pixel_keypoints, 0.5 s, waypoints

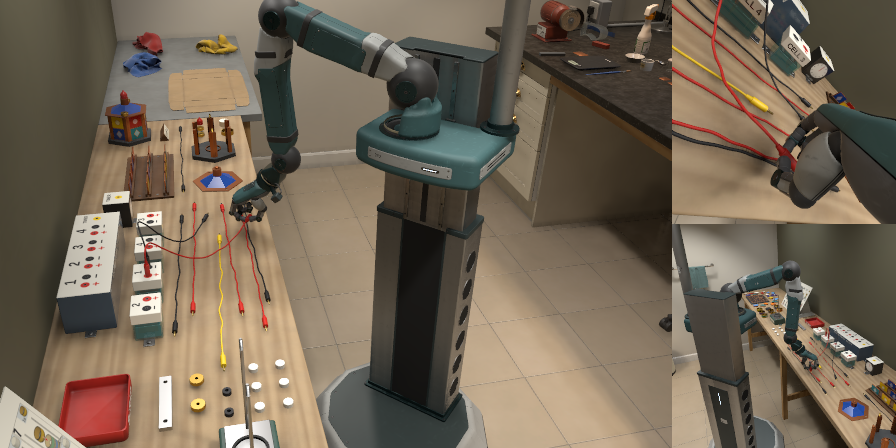R -239 -4 1822, 1 79 62, -99 -9 14, 0, tips 16 39 105, 18 59 107, 7 45 63. Base. Camera 947, 1 -86 -50

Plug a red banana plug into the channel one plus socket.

R394400404394468396386466396t505520487i505480487m500500500 B500500500
